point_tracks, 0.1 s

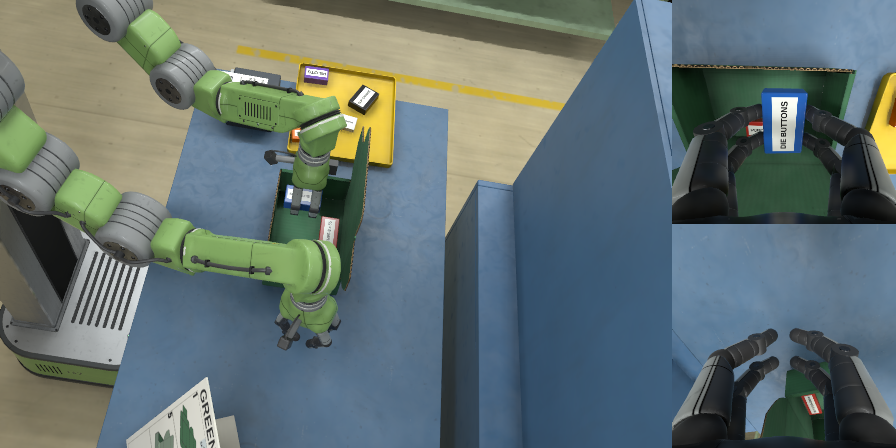R -51 192 1183, -5 51 86, -90 -39 18, 12, tips 19 -14 146, 18 14 146, -18 15 146, -18 -14 146. L -62 -55 1350, -14 50 85, 9 -85 51, 40, tips 19 27 147, 18 -29 146, -18 -29 146, -18 27 146. Base. Camera 2064, 13 -50 -85
0: (307.6, 302.2, 1.080)
1: (314.6, 333.3, 1.180)
2: (298.6, 325.7, 1.186)
3: (0.019, -0.014, 0.146)
4: (0.018, 0.014, 0.146)
5: (-0.018, 0.015, 0.146)
6: (-0.018, -0.014, 0.146)
10: (311.1, 162.4, 1.247)
11: (306.6, 184.3, 1.365)
12: (303.1, 208.4, 1.335)
13: (0.019, 0.027, 0.147)
14: (0.018, -0.029, 0.146)
15: (-0.018, -0.029, 0.146)
16: (-0.018, 0.027, 0.146)
base: (0.000, 0.000, 0.000)

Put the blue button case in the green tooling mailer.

0: (307.5, 302.0, 1.080)
1: (314.7, 333.2, 1.180)
2: (298.5, 325.5, 1.186)
4: (0.018, 0.015, 0.146)
6: (-0.018, -0.015, 0.146)
10: (310.8, 163.1, 1.250)
11: (305.9, 187.9, 1.364)
12: (303.3, 206.0, 1.341)
13: (0.019, 0.012, 0.142)
14: (0.018, -0.007, 0.140)
15: (-0.018, -0.009, 0.140)
16: (-0.018, 0.008, 0.140)
